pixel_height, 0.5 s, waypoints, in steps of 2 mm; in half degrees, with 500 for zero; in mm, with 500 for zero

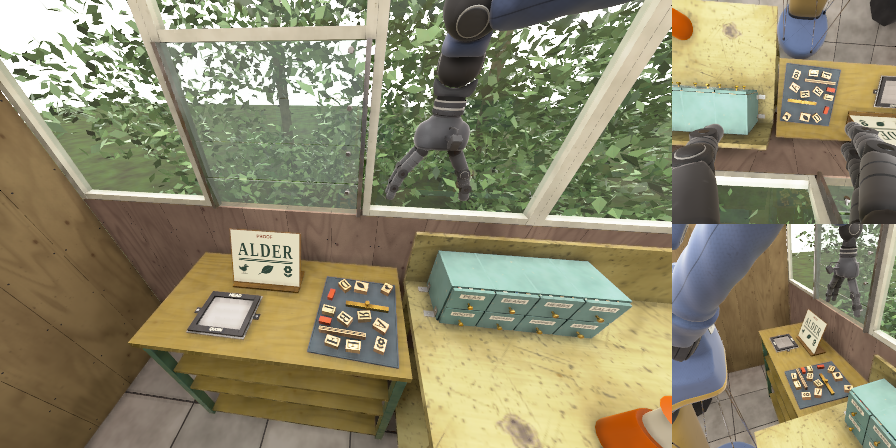R 228 264 508, 0 100 0, -99 0 12, 152, tips 0 -92 177, 15 90 178, -15 90 178. Camera 1664, 0 58 81, 100 0 0

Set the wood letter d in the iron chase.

R402187700500490500500
